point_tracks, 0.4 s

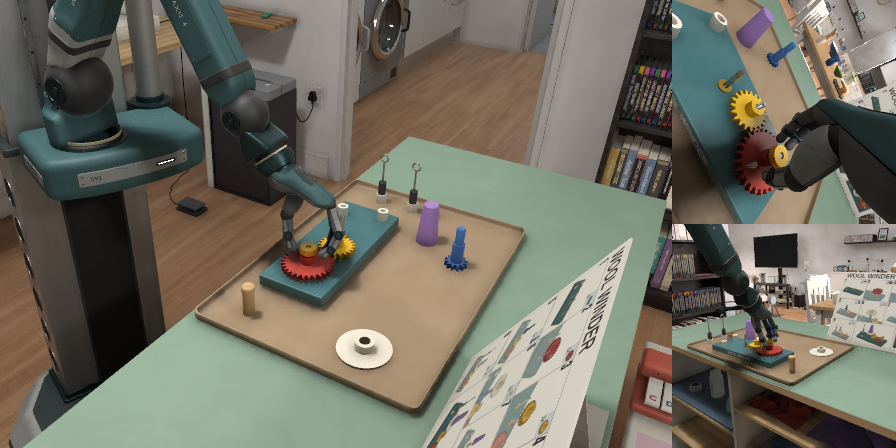R -45 37 1034, -8 95 29, 98 13 -14, 38, tips 15 20 124, 22 73 125, 4 73 125. Camera 640, 4 -85 -52
0: (313.2, 174.2, 0.999)
1: (290.6, 242.9, 1.038)
2: (325.2, 247.7, 1.030)
3: (0.015, 0.020, 0.124)
4: (0.022, 0.073, 0.125)
5: (0.004, 0.073, 0.125)

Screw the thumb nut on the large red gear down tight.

0: (313.3, 173.8, 0.999)
1: (294.9, 243.0, 1.037)
2: (321.3, 246.6, 1.031)
3: (0.015, 0.027, 0.124)
4: (0.022, 0.065, 0.125)
5: (0.004, 0.065, 0.125)
